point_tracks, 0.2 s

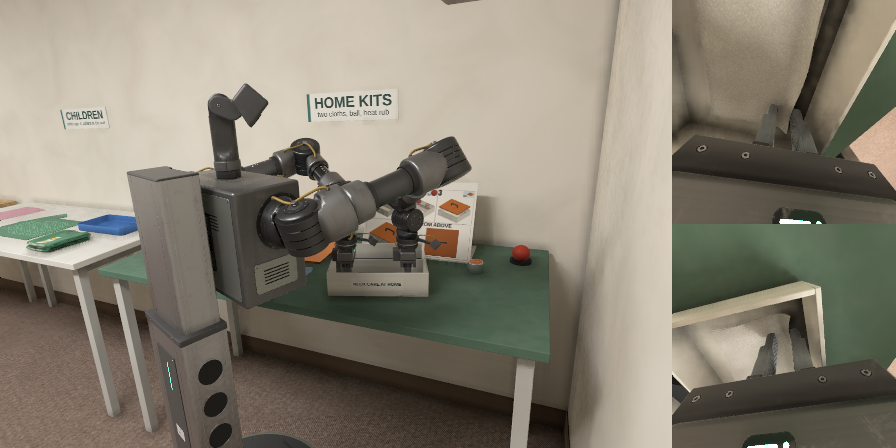R 224 183 1309, 5 96 28, -13 28 -95, 20. L 39 186 1337, 6 96 28, -13 29 -95, 20. Base. Camera 594, -5 -96 -29
0: (406.5, 245.3, 1.275)
1: (406.4, 278.9, 1.328)
2: (406.8, 284.2, 1.290)
10: (345.4, 245.8, 1.303)
11: (346.6, 283.9, 1.318)
12: (347.9, 278.7, 1.355)
base: (0.000, 0.000, 0.000)

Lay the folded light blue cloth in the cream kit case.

0: (406.1, 241.0, 1.271)
1: (406.1, 274.9, 1.324)
2: (406.5, 280.1, 1.286)
10: (345.3, 241.6, 1.299)
11: (346.5, 279.8, 1.314)
12: (347.7, 274.7, 1.352)
